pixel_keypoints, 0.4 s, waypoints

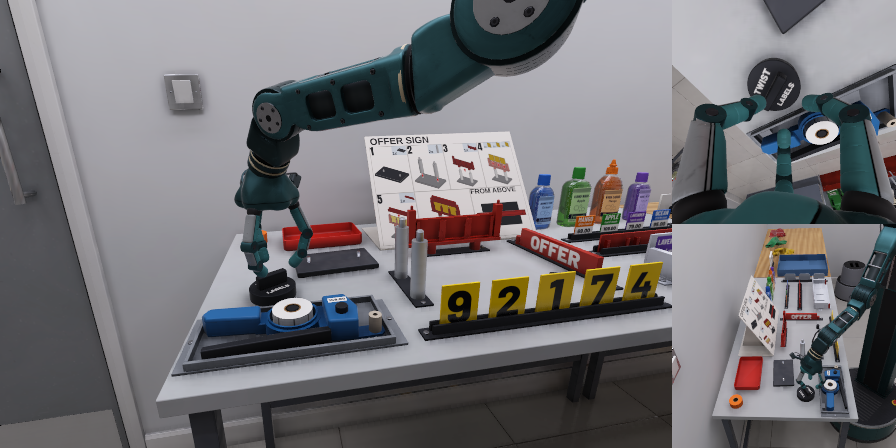R -105 60 529, 3 96 27, 63 20 -75, 49, tips 0 -33 153, 29 17 153, -28 16 153. Base. Camera 273, -3 -96 -27

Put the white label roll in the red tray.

R447455315440569340468594313t500500500i500500500m500500500 B500500500
